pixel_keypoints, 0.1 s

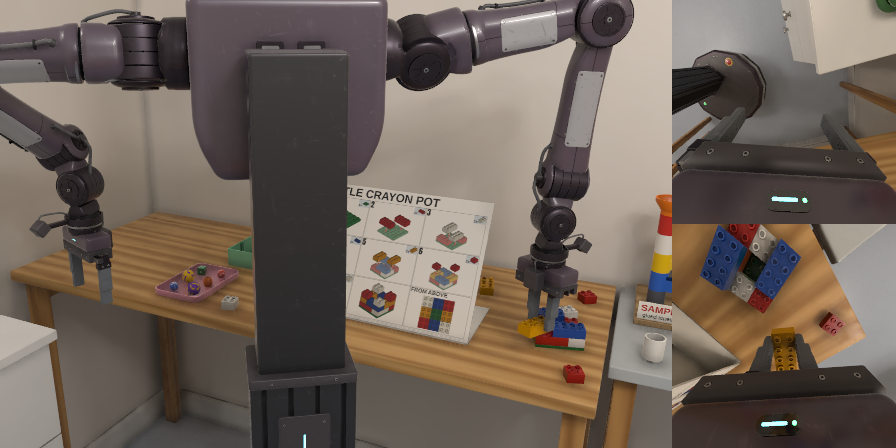R 400 189 1301, -1 95 31, 53 27 -80, 30. L -477 126 1306, -1 95 31, -70 -23 68, 110. Base. Camera 663, 1 -95 -31

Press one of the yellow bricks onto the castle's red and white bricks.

R710544519695624513714633525 L252508500242580500272609500 B500500500
